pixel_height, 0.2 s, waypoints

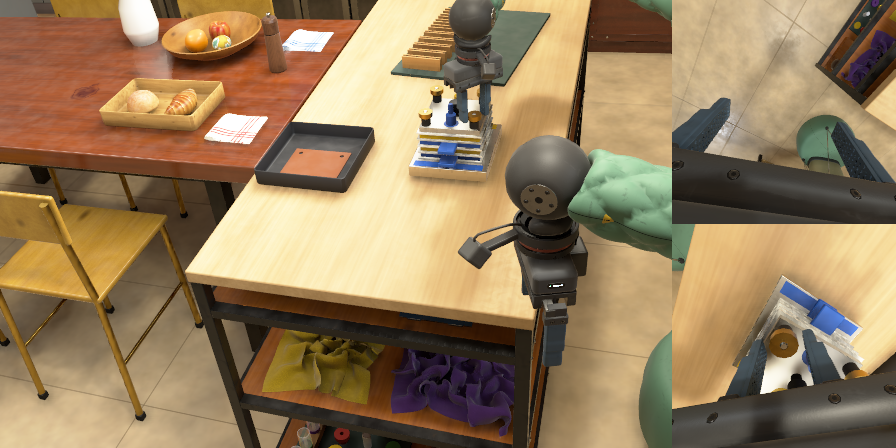R 188 783 1369, 0 100 1, -91 0 -42, 40. L 165 666 648, 0 100 0, 0 0 100, 110. Base. Camera 927, -8 60 80, 99 13 0

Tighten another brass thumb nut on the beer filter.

R473111144500500500500 L540318261500500500500 B500500500
